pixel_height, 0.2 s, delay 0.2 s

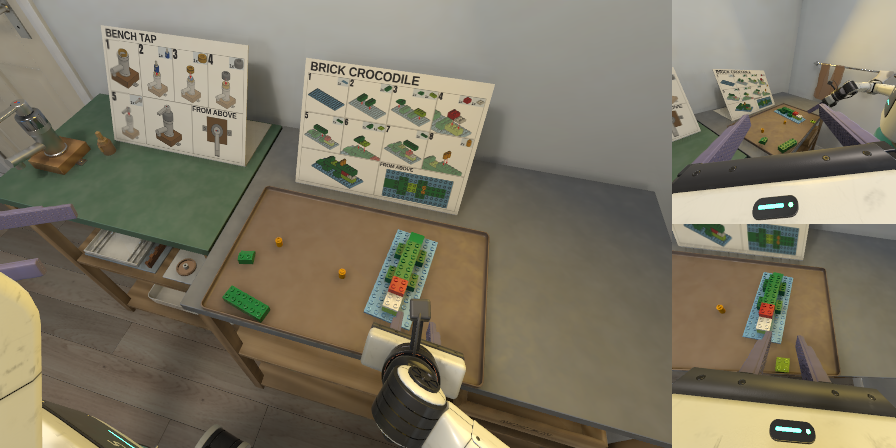R 131 605 234, 23 75 62, 94 0 -35, 45. L -424 427 301, 96 7 26, 26 -29 -92, 128. Base. Camera 692, -1 80 60, 100 1 0

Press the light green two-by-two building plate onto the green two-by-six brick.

R411347057495499502500 L050236264500500500500 B500500500
